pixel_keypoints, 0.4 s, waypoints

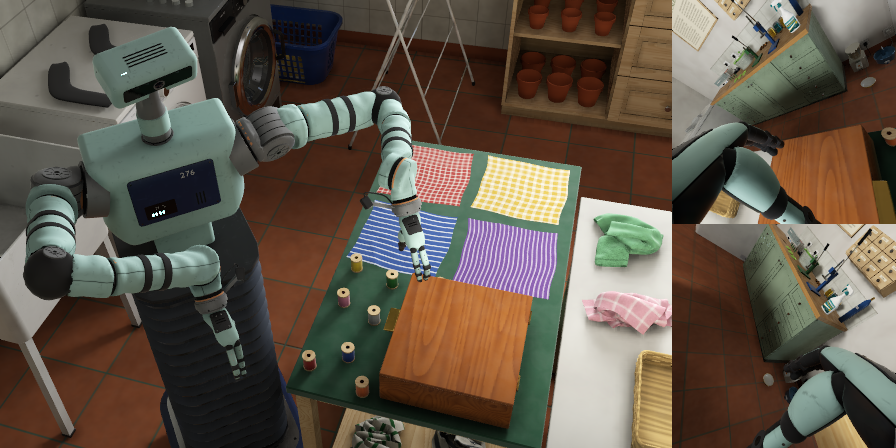R -210 269 1581, 5 72 70, 39 63 -67, 81, tips 13 -10 103, 18 89 104, 3 90 105. L 166 84 1698, 5 72 69, -39 -63 68, 81, tips 13 10 103, 18 -89 104, 3 -90 105. Base. Camera 1550, -5 -72 -69

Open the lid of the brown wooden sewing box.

R389638500390667500405721500 L570503504560545499581579505t500488501i500511501m500513500 B500500500
